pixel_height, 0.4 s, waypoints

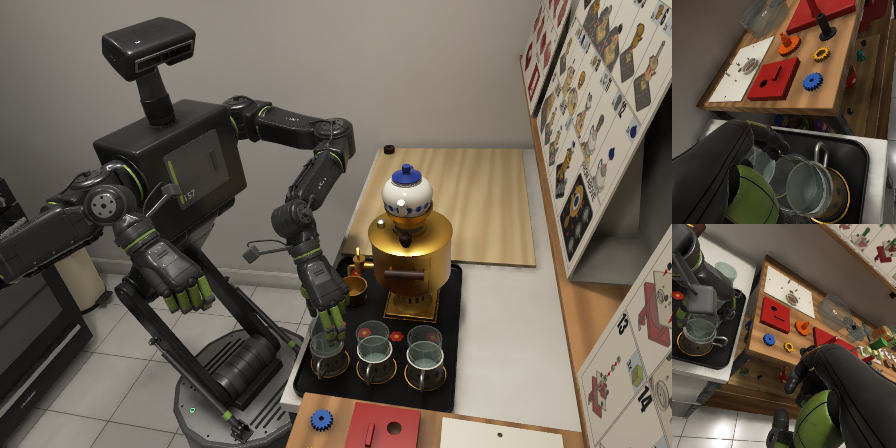R -318 571 625, 0 100 0, 83 0 -56, 8, tips 17 31 106, 18 64 108, 7 43 74, -10 41 66, -22 39 60. L -109 709 689, -2 100 1, -51 -2 86, 72, tips 15 -3 125, 24 -90 125, 7 -90 125, -10 -41 66, -21 -38 59. Base. Camera 827, -7 56 82, 99 12 0

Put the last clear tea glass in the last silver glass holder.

R194305256500500500501t499500501i500500500m500500500r500500500l500500500 L305293188500500500499t500500500i500500500m500499500r500500499l500500500
